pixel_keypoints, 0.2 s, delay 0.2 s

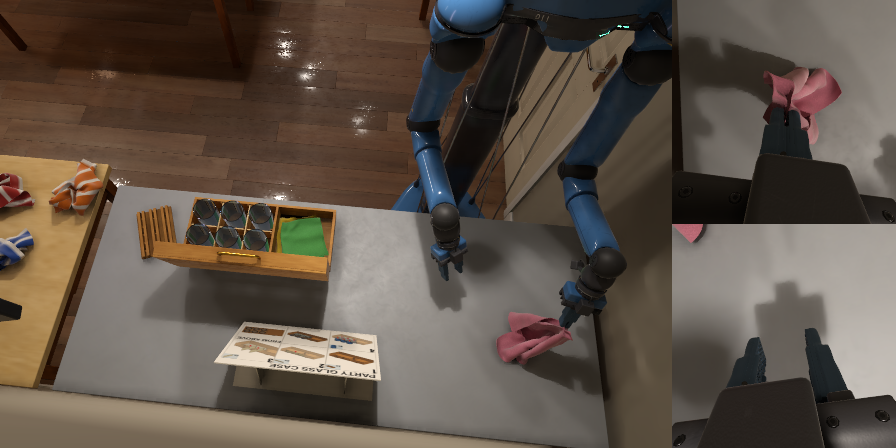R 352 145 1364, 24 74 63, -87 45 -19, 40. L 626 265 1222, -14 77 63, -96 -26 11, 3. Base. Camera 2255, 0 -39 -92

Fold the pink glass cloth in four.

R610528500 L749575478726627469731628470 B500500500
